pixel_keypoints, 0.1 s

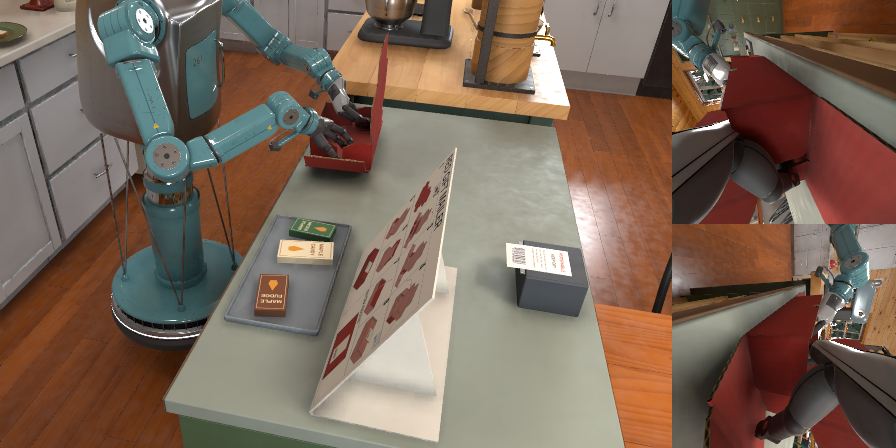R 22 -175 1521, 67 68 29, 19 -54 82, 75, tips 15 2 125, 21 92 125, 4 91 125. L 81 -289 1710, 79 54 30, 7 -55 83, 0, tips 15 -31 123, 20 -42 123, 5 -45 123. Base. Camera 739, 4 -83 -56

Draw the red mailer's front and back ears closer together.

R475342499504408497511381502t500498500i500500500m500500500 L494312503529347502528351502t505467485i497520487m501509494 B500500500
